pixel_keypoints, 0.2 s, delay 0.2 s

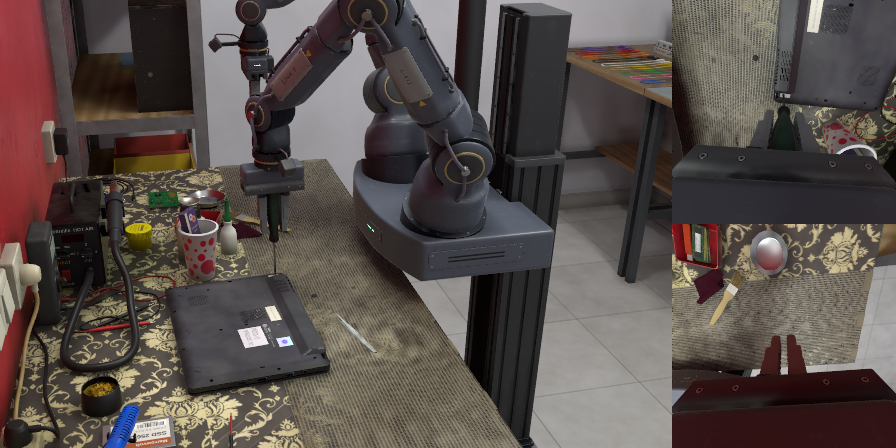R -190 -280 1886, -1 91 40, -24 -39 89, 8. L -118 2 1508, -1 91 41, -95 12 -28, 26. Base. Camera 747, 1 -91 -41

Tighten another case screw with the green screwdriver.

R417246500420325498418318502 L435414502432503506443503497 B500500500
